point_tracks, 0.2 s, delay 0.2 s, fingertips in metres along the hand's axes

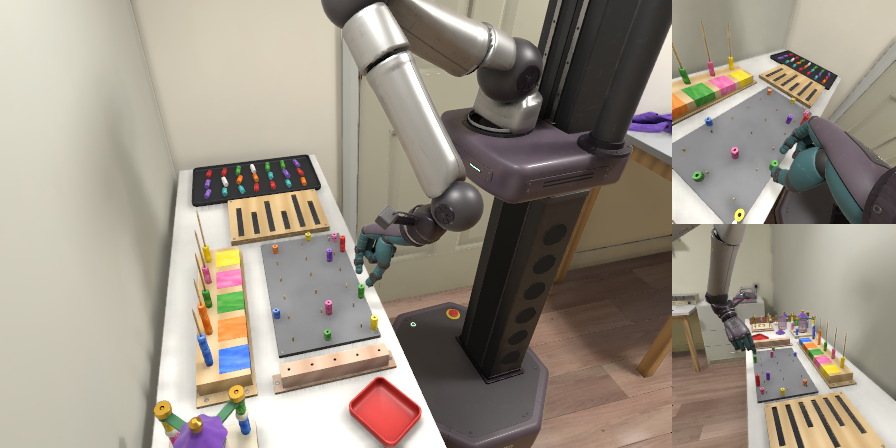R 55 93 808, -29 86 42, -47 -51 72, 12, tips 15 28 125, 15 66 126, 6 44 74, -10 40 66, -21 39 60. Base. Camera 611, -1 -81 -59
0: (386.2, 217.1, 0.757)
1: (368.9, 277.6, 0.797)
2: (360.0, 267.5, 0.820)
3 thumb: (0.015, 0.028, 0.125)
4 index: (0.015, 0.066, 0.126)
5 middle: (0.006, 0.044, 0.074)
6 ring: (-0.010, 0.040, 0.066)
7 little: (-0.021, 0.039, 0.060)
base: (0.000, 0.000, 0.000)

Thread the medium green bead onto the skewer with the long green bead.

0: (389.5, 219.0, 0.767)
1: (372.2, 278.7, 0.807)
2: (363.4, 268.9, 0.829)
3 thumb: (0.016, 0.028, 0.125)
7 little: (-0.021, 0.039, 0.059)
